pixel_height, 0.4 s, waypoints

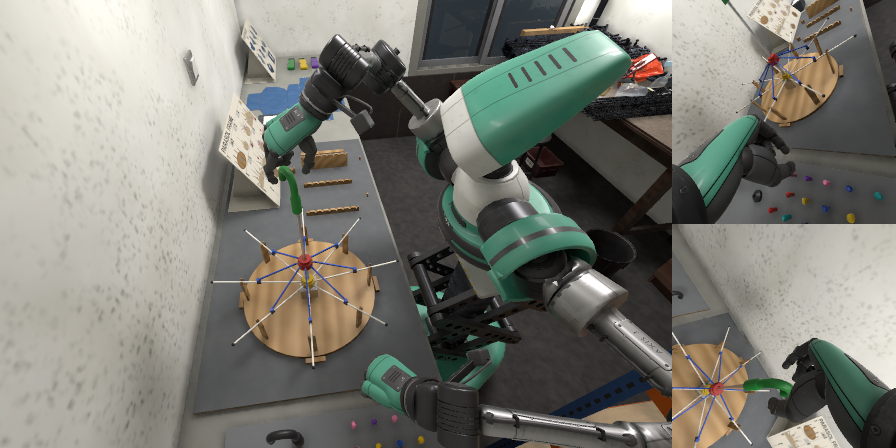R -97 376 490, -10 97 21, -90 0 -44, 32, tips 15 14 124, 15 79 125, 6 43 74, -10 40 66, -21 39 60. L 85 653 184, 0 100 0, 67 0 -74, 4, tips 15 -33 125, 15 -61 126, 7 -44 74, -10 -40 66, -21 -39 60. Base. Camera 826, -1 73 69, 100 2 0

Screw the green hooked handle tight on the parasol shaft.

R275162477484499513502t500498500i500501500m500500500r500500500l500500500 L387387173500500500499t500500500i500500500m500500499r500500500l500500500 B500500500
